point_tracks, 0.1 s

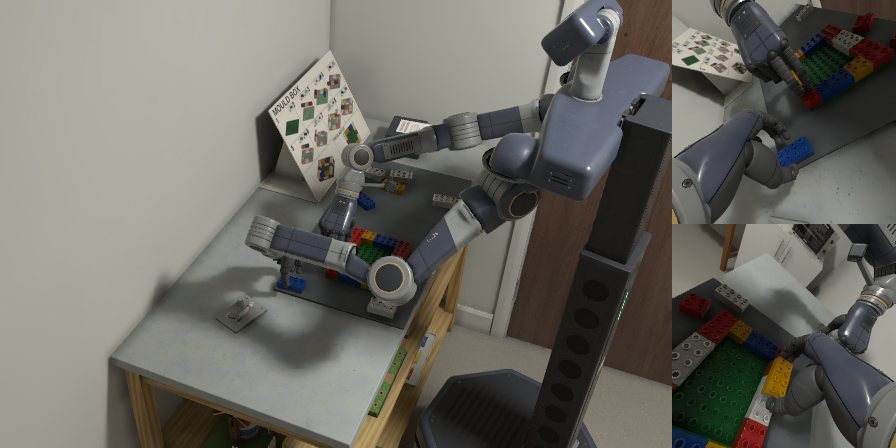R 14 65 1879, -3 79 61, -40 55 -73, 64, tips 15 6 124, 24 85 126, 7 85 125, -10 42 56, -22 42 51. L -109 124 1815, -3 79 61, -34 57 -75, 40, tips 15 -20 124, 24 -74 126, 6 -74 125, -10 -41 66, -21 -39 59. Base. Camera 1269, 3 -79 -62
0: (342.3, 210.5, 1.805)
1: (347.1, 239.2, 1.910)
2: (333.7, 258.6, 1.848)
3: (0.015, 0.006, 0.124)
4: (0.024, 0.085, 0.126)
5: (0.007, 0.085, 0.125)
6: (-0.010, 0.042, 0.056)
7: (-0.022, 0.042, 0.051)
10: (289.5, 235.8, 1.741)
11: (285.1, 282.0, 1.793)
12: (294.7, 266.7, 1.837)
13: (0.015, -0.020, 0.124)
14: (0.024, -0.074, 0.126)
15: (0.006, -0.074, 0.125)
16: (-0.010, -0.041, 0.066)
17: (-0.021, -0.039, 0.059)
base: (0.000, 0.000, 0.000)

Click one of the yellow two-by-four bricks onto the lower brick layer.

0: (342.5, 207.2, 1.800)
1: (348.0, 235.3, 1.908)
2: (333.2, 256.6, 1.839)
3: (0.015, 0.002, 0.124)
4: (0.024, 0.090, 0.126)
5: (0.007, 0.090, 0.125)
6: (-0.010, 0.039, 0.059)
7: (-0.022, 0.040, 0.056)
10: (289.5, 235.8, 1.741)
11: (285.1, 282.1, 1.792)
12: (294.7, 266.7, 1.837)
13: (0.015, -0.019, 0.125)
14: (0.023, -0.073, 0.125)
16: (-0.010, -0.040, 0.066)
